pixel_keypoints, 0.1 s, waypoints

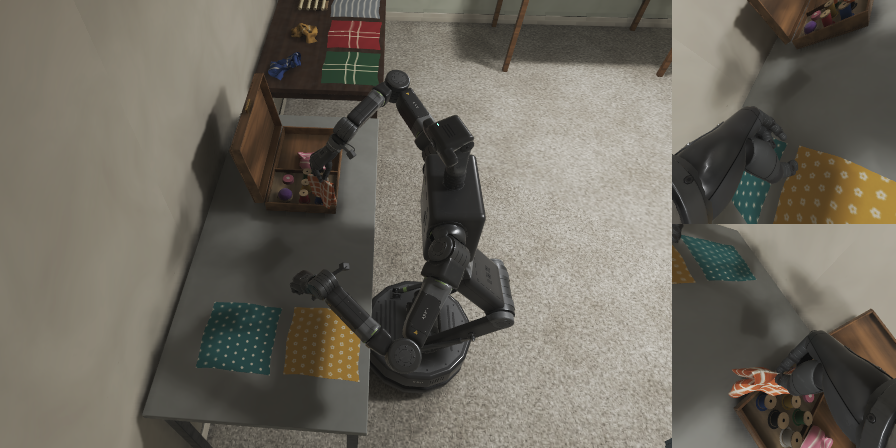R -53 -172 1785, 2 63 78, -93 29 -21, 0, tips 13 39 125, 17 52 126, 7 45 63, -10 43 56, -22 42 51. L -93 231 1585, 1 62 78, 66 59 -48, 22, tips 15 -21 125, 15 -72 126, 7 -44 74, -10 -40 66, -21 -39 59. Base. Camera 2336, -2 -62 -78

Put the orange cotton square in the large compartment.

R485384516491417515483419515t506530486i506469484m500500500r500500500l500500500 L470571500475604502469595498t500500500i500500500m500500500r500500500l500500500 B500499500
